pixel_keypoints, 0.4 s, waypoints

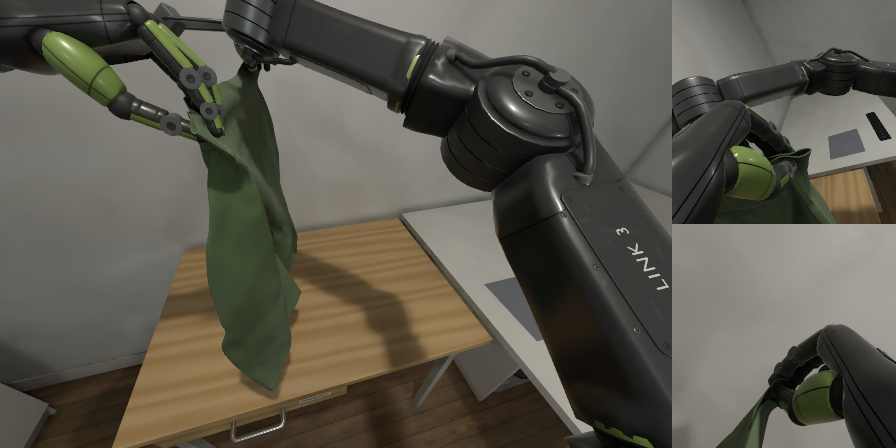R -164 -309 463, -21 14 97, -20 -98 10, 0, tips 15 45 122, 23 54 125, 5 54 124, -12 49 122, -28 51 109. L -130 -87 222, 55 65 53, -74 67 -4, 0, tips 17 -47 121, 20 -60 126, 4 -57 124, -12 -53 122, -28 -55 110. Base. Head -6 38. Camera 1451, 0 -79 -61

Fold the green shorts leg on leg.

R408181526418278518415264518t503521489i497485493m500494497r500500500l500500500 L187123486341349463357326458t502481490i500520492m500506498r500500500l500499500
